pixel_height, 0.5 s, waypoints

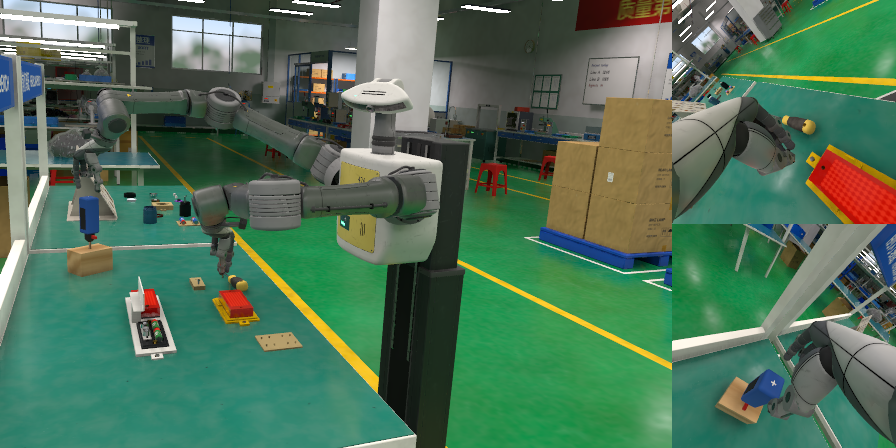R -709 308 1728, 0 100 0, -84 0 55, 45, tips 12 9 134, 16 93 135, 7 47 80, -11 43 71. L -278 481 1556, -4 100 5, -7 5 -100, 1, tips 17 -41 134, 25 -59 135, 7 -58 135, -11 -44 68. Base. Camera 568, 1 21 98, 100 -6 0

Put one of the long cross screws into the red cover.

R086185260500500500499t500500500i500500500m500500499r500500499 L229277069501501497499t501498500i500501499m500501499r500500500 B500500500
